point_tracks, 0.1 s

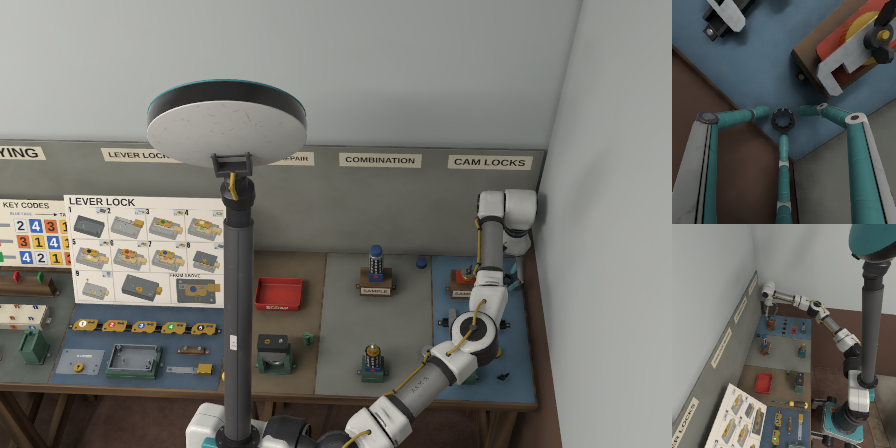R 455 145 2074, 5 65 76, -28 -72 63, 49, tips 0 -31 200, 27 15 200, -26 15 199. Base. Camera 1668, -3 -67 -74
0: (510.7, 249.4, 1.982)
1: (510.6, 287.1, 2.052)
2: (499.7, 267.5, 2.095)
3: (0.000, -0.031, 0.200)
4: (0.027, 0.015, 0.200)
5: (-0.026, 0.015, 0.199)
base: (0.000, 0.000, 0.000)

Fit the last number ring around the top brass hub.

0: (511.0, 249.9, 1.981)
1: (510.8, 287.6, 2.051)
2: (499.9, 267.9, 2.094)
4: (0.027, 0.016, 0.200)
5: (-0.027, 0.015, 0.199)
